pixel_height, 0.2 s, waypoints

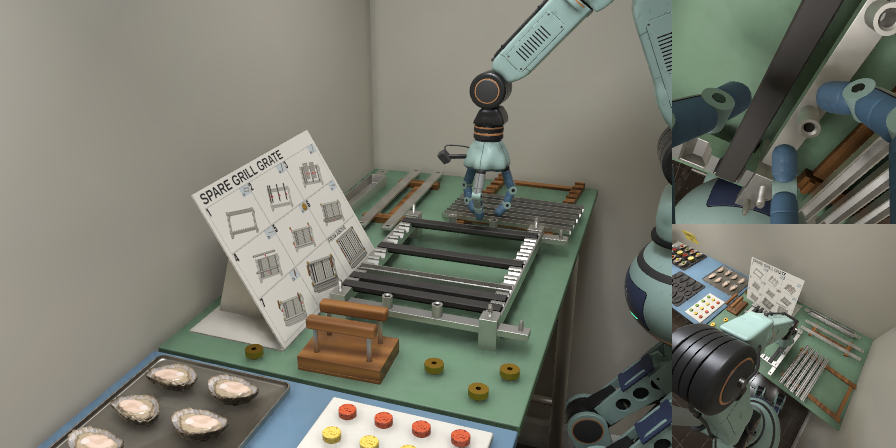R 287 570 1452, -4 100 -8, 46 9 88, 46, tips 0 -31 146, 27 15 147, -27 16 147. Base. Camera 664, -2 38 93, 100 4 0

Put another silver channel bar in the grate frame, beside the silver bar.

R492200094498499501501t500499500i500500500m500500499 B500500500
